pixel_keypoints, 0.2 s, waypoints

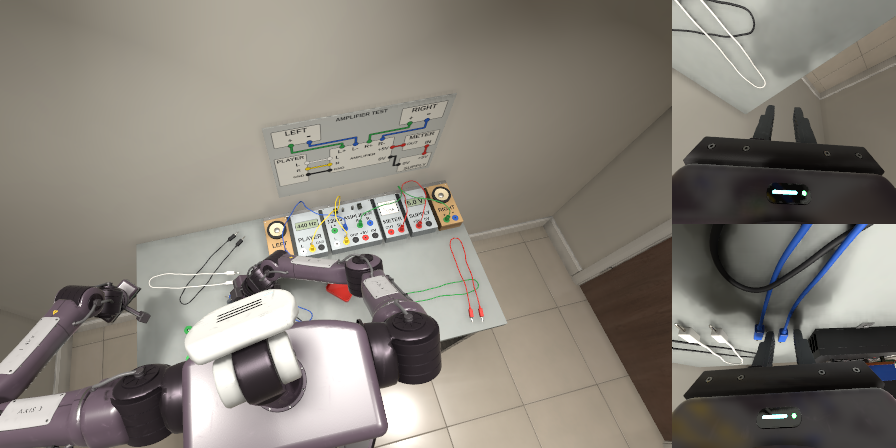R -345 273 1262, -61 54 58, 34 84 -42, 27. L -617 225 1125, -27 17 95, -54 78 -30, 27. Base. Camera 2067, 0 -45 -89

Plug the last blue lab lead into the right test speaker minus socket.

R413597501395611501398631501 L281613500 B500500500
